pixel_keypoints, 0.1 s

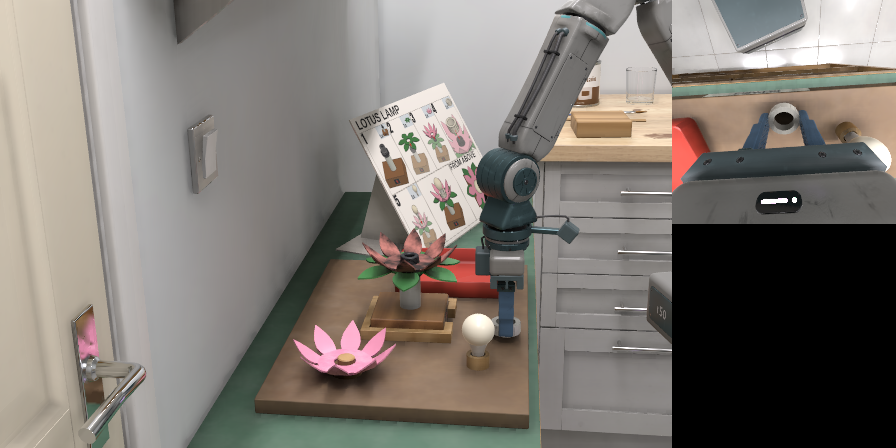R 252 144 1420, 4 95 31, -16 31 -94, 42. Camera 634, -4 -95 -31

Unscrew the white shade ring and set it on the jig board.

R669538502667634507668667496
